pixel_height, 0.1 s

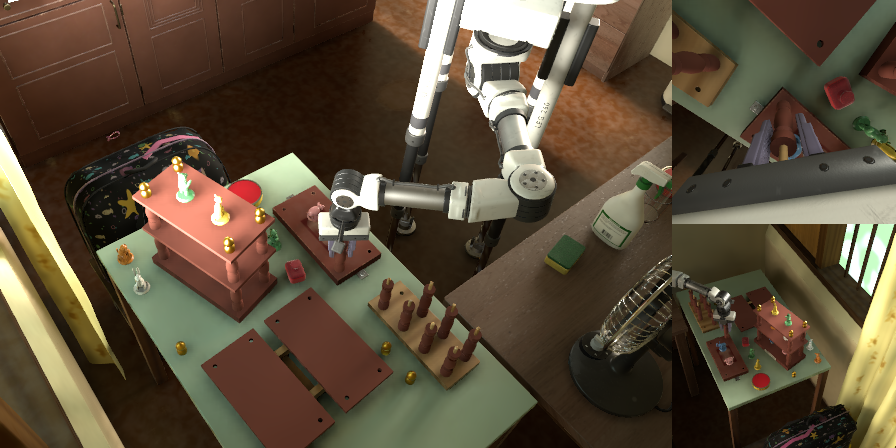R 75 1174 834, 0 100 1, -100 0 -5, 33. Base. Camera 1276, 4 79 61, 100 -5 0

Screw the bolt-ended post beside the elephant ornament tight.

R340250103500441499500
